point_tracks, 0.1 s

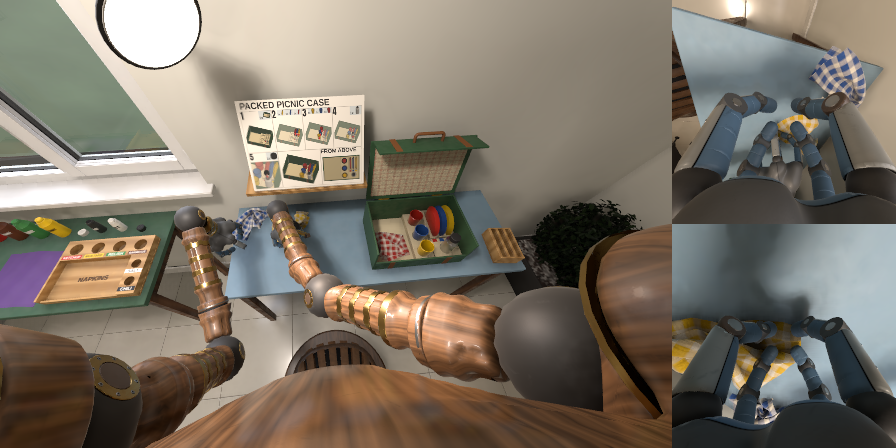R -226 92 1103, -1 51 86, -90 36 -22, 36, tips 0 -28 179, 27 0 179, 0 28 179, -27 0 178. L -428 81 958, 8 34 94, -90 -37 21, 35, tips 0 28 179, 27 0 178, 0 -27 179, -27 0 179. Base. Camera 1006, 0 -54 -84
0: (284.6, 229.8, 0.999)
1: (294.6, 239.4, 1.109)
2: (283.7, 243.8, 1.096)
3: (0.000, -0.028, 0.179)
4: (0.027, 0.000, 0.179)
5: (0.000, 0.028, 0.179)
6: (-0.027, 0.000, 0.178)
10: (219.0, 233.5, 0.846)
11: (229.7, 239.4, 0.964)
12: (240.1, 244.4, 0.952)
13: (0.000, 0.028, 0.179)
14: (0.027, 0.000, 0.178)
15: (0.000, -0.027, 0.179)
16: (-0.027, 0.000, 0.179)
base: (0.000, 0.000, 0.000)

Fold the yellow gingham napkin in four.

0: (284.4, 230.1, 1.002)
1: (294.4, 239.7, 1.111)
2: (283.6, 244.0, 1.099)
3: (0.000, -0.027, 0.179)
5: (0.000, 0.027, 0.179)
10: (219.0, 233.5, 0.845)
11: (229.6, 239.3, 0.964)
12: (240.2, 244.4, 0.952)
14: (0.028, 0.000, 0.178)
15: (0.000, -0.028, 0.178)
16: (-0.028, 0.000, 0.178)
